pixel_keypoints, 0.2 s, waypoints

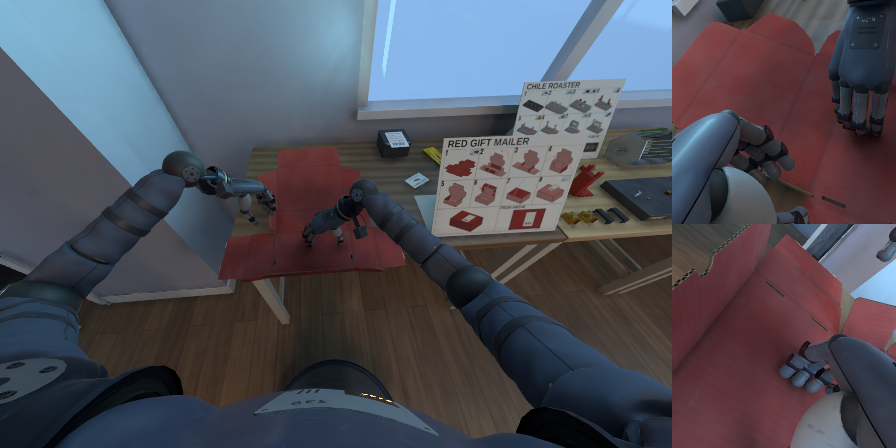R -34 60 700, 0 61 79, -100 4 -3, 75, tips 14 1 125, 21 92 125, 4 91 125, -12 93 121, -27 92 108. L -207 -24 631, 11 72 68, -64 58 -51, 34, tips 15 -23 124, 21 -71 126, 4 -72 125, -12 -72 122, -28 -74 109. Base. Head 5 52. Camera 1404, 0 -62 -78

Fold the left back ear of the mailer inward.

R486497523505531516472533520t499499500i500501500m498517501r500500500l500501499 L413430512421491513435480502t500500500i500500499m500500500r500499500l500500500 B500500500
